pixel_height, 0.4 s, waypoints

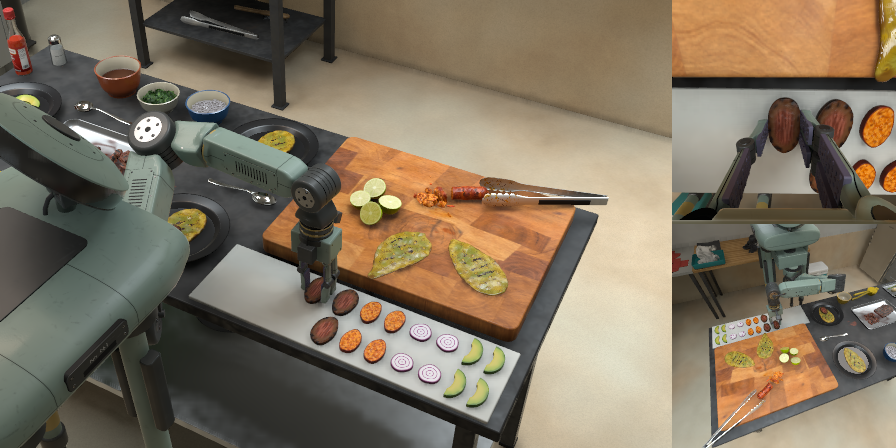R -28 1197 1191, 0 100 0, 88 0 -47, 38. Base. Camera 1228, 1 66 75, 100 -1 0

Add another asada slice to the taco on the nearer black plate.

R301253096500500500499
